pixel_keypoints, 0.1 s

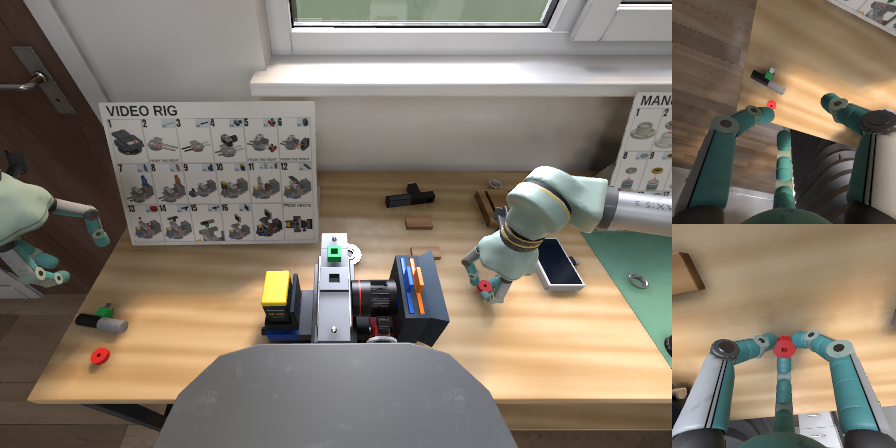R 296 122 616, 0 66 75, 77 48 -42, 20, tips 0 -17 146, 16 9 146, -15 9 146. L -398 55 450, 0 66 76, 63 -58 51, 48, tips 0 54 146, 18 -11 146, -18 -11 147. Base. Head -1 49. Camera 566, 0 -66 -76

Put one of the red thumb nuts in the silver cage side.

R680519455646573457659584466t500513493i482490490m517490490 L159469499t500500500i501499501m500500500 B500500500
